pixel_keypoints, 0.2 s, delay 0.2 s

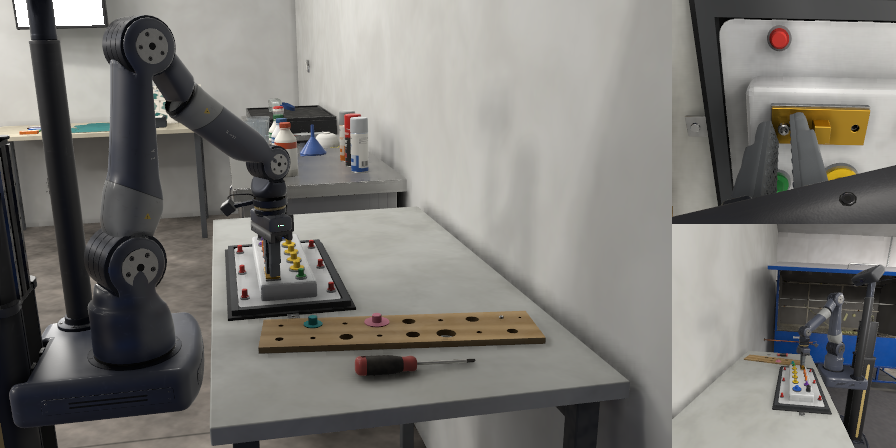R -130 93 1426, 2 97 26, -46 -22 86, 13. Base. Camera 531, -3 -97 -26

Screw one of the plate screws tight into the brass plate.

R434482500438568504434564496 B500500500
